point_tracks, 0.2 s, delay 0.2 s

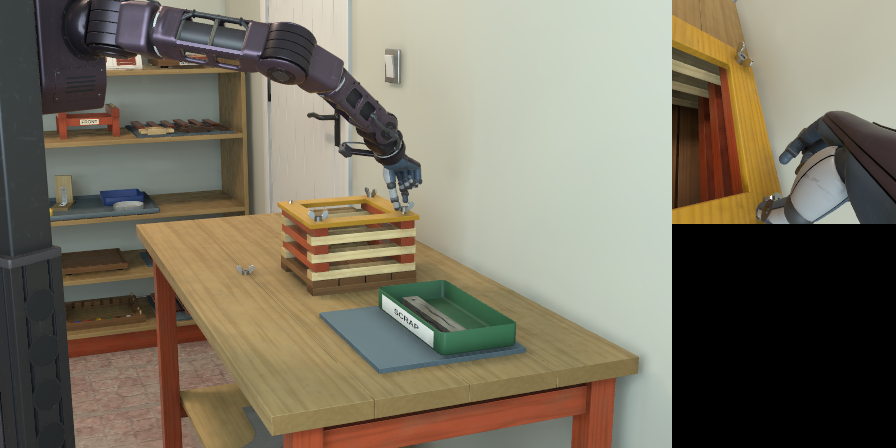R 133 -47 1856, 15 96 25, 41 -29 86, 25, tips 11 12 105, 12 64 106, 5 37 62, -8 34 56, -18 33 50. Base. Camera 544, -1 -97 -23
0: (391.8, 142.5, 1.826)
1: (395.9, 202.9, 1.836)
2: (403.6, 196.9, 1.876)
3: (0.011, 0.012, 0.105)
4: (0.012, 0.064, 0.106)
5: (0.005, 0.037, 0.062)
6: (-0.008, 0.034, 0.056)
7: (-0.018, 0.033, 0.050)
base: (0.000, 0.000, 0.000)

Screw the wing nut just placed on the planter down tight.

0: (401.4, 140.6, 1.843)
1: (400.3, 200.0, 1.859)
2: (409.7, 196.7, 1.883)
3: (0.014, 0.015, 0.104)
4: (0.013, 0.064, 0.106)
5: (0.005, 0.036, 0.062)
7: (-0.017, 0.033, 0.050)
